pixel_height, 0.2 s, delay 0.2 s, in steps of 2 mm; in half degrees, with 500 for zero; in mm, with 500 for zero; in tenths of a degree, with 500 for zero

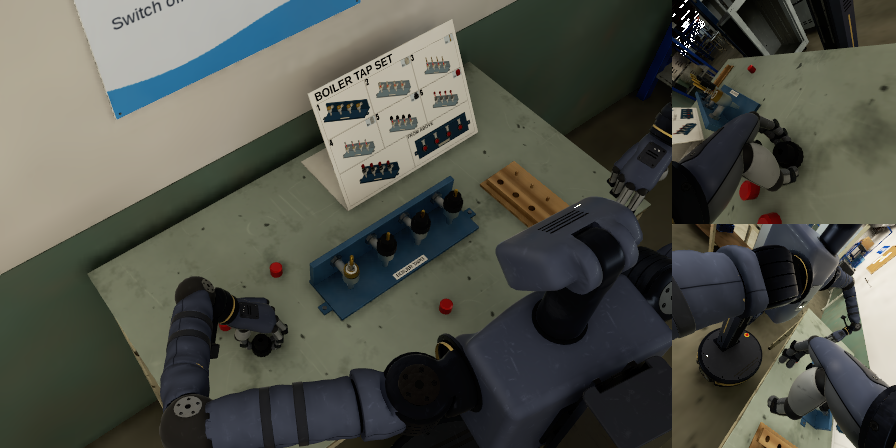R 553 1047 798, 0 100 0, -70 0 -71, 53, tips 15 13 124, 24 81 125, 6 81 125, -10 40 66, -22 39 60. L -148 1321 650, 0 100 0, -99 0 -16, 35, tips 15 -21 124, 24 -71 126, 6 -70 125, -10 -40 64, -21 -39 57. Base. Camera 2139, 0 81 58, 100 0 0

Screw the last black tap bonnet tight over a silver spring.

R630204546500500500501t500500500i501500500m500500500r500500500l500500500 L263333425500488500485t502476494i498514497m500512496r500500496l501500497
